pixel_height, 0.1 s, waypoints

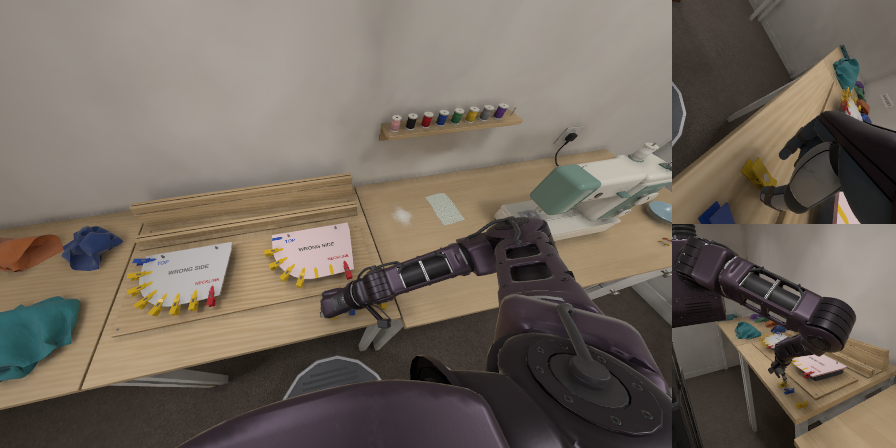R -9 640 181, -8 97 24, -95 0 -32, 21, tips 12 16 105, 13 62 106, 5 37 62, -8 33 56, -18 33 50. Base. Head -12 53. Camera 671, 0 80 60, 100 0 0

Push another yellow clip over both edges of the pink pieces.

R332308028500500500498t500503500i500496500m500500500l500500500 B500500500 E501500
